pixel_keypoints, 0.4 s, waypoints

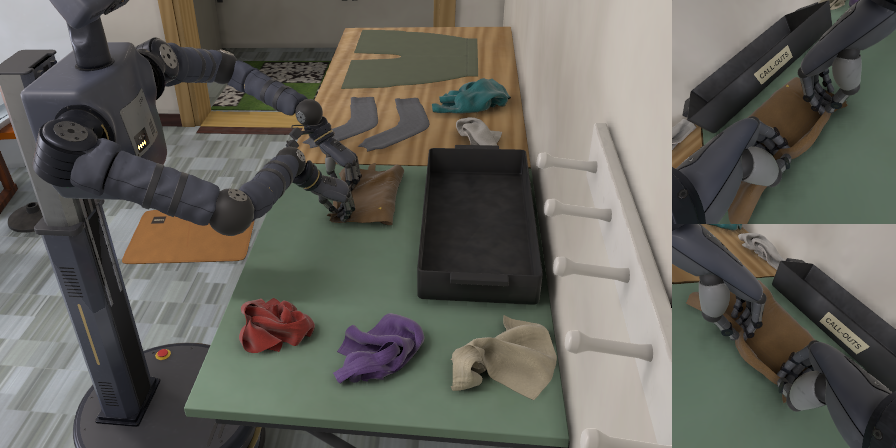R -2 -31 1865, 4 73 68, 98 -16 12, 0, tips 16 49 119, 20 60 124, 4 57 123, -12 61 120, -27 60 109. L 11 -95 1961, -1 90 43, -88 -21 43, 0, tips 17 -49 119, 22 -62 124, 4 -60 123, -12 -62 120, -28 -62 109. Base. Camera 1019, -6 -83 -55

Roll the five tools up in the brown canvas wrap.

R495431500492486500500484500t504521488i500481493m500494498r500497499l500497500 L503385503498447503504449503t503479488i499519493m501506498r500501500l500502500 B500500500
